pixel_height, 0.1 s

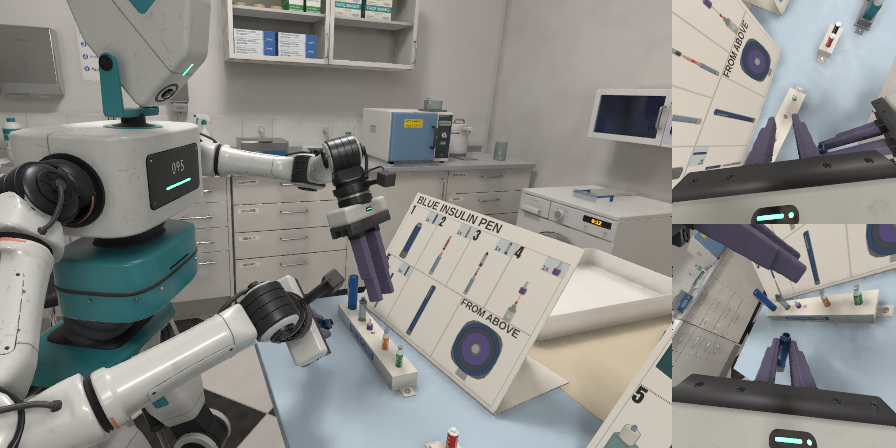R -14 413 686, 24 56 79, 46 65 -60, 19. L 95 345 708, 31 92 -23, -59 0 -81, 30. Base. Camera 489, 1 30 95, 100 -4 0

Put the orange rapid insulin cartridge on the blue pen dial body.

R318324078501490484481 L381296134500500500500 B500500500
